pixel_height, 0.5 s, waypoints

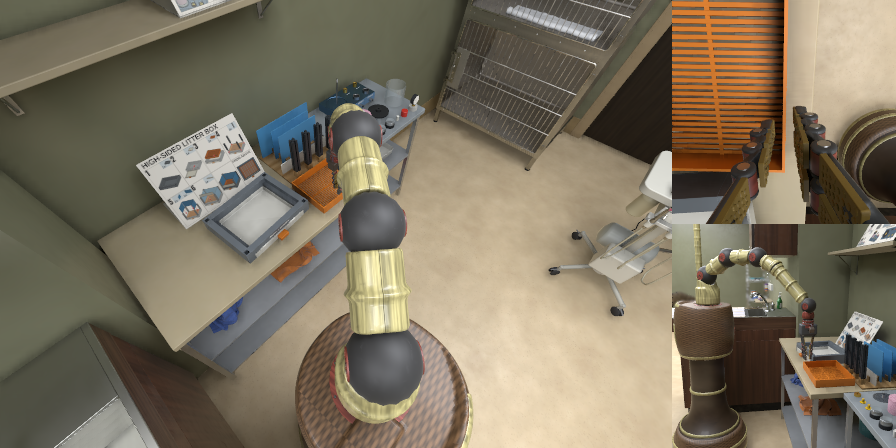R 12 969 859, -1 100 0, 75 1 -66, 19. Base. Camera 1075, 0 82 57, 100 0 0

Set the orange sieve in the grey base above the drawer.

R346178109501506499500 B500500500
